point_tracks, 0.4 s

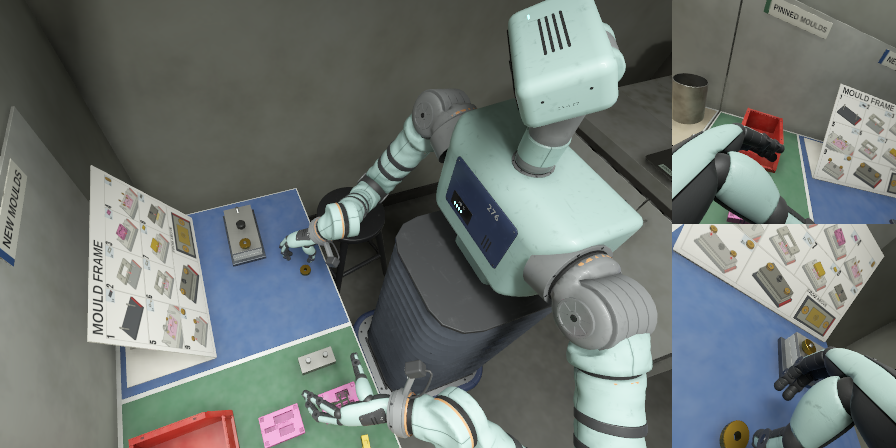R -93 84 935, -5 58 81, -97 -21 9, 39, tips 12 13 104, 20 65 105, 6 65 105. L -7 257 622, -51 -36 78, 79 -55 26, 81, tips 13 10 103, 18 -89 104, 3 -89 105. Base. Camera 1682, 4 -59 -81
0: (296.6, 229.2, 0.838)
1: (309.5, 258.8, 0.932)
2: (286.8, 253.7, 0.937)
3: (0.012, 0.013, 0.104)
4: (0.020, 0.065, 0.105)
5: (0.006, 0.065, 0.105)
10: (372.9, 433.9, 0.528)
11: (354.3, 356.9, 0.635)
12: (306.6, 396.4, 0.609)
13: (0.013, 0.010, 0.103)
14: (0.018, -0.089, 0.104)
15: (0.003, -0.089, 0.105)
base: (0.000, 0.000, 0.000)

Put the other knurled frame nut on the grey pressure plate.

0: (302.6, 233.8, 0.845)
1: (315.6, 262.5, 0.940)
2: (292.6, 258.3, 0.944)
4: (0.020, 0.066, 0.105)
10: (372.6, 433.7, 0.528)
11: (354.1, 356.7, 0.635)
12: (306.5, 396.3, 0.609)
